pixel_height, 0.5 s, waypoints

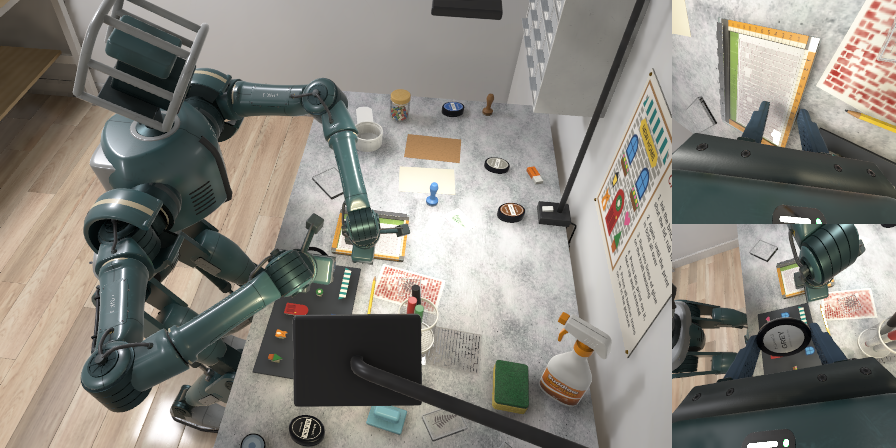R -62 874 712, 13 71 69, 98 1 -19, 69. L 58 1056 901, 9 88 46, -16 47 -87, 40. Base. Camera 1086, -1 73 68, 100 2 0

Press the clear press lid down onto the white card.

R311260212501499500494 L365240053499500500542 B500500500
